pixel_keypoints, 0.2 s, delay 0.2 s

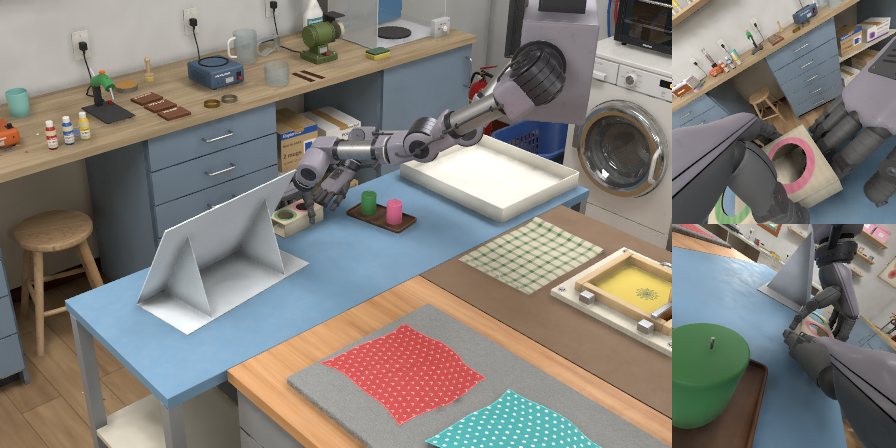R 8 -28 2577, 2 93 37, -77 25 -59, 29, tips 55 104 74, 30 143 98, 5 152 102, -20 145 98, -44 122 86. L -104 -27 2498, 13 84 53, 74 28 -62, 75, tips 14 1 124, 24 -88 126, 5 -89 125, -15 -89 122, -38 -95 107. Base. Camera 1212, 0 -87 -49

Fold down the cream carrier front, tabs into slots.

R501432500508486499499491503t501500501i500502498m500489511r501500500l500500500 L458436501475494503455484499t499476501i500506500m500502500r500503500l502506502 B500500500
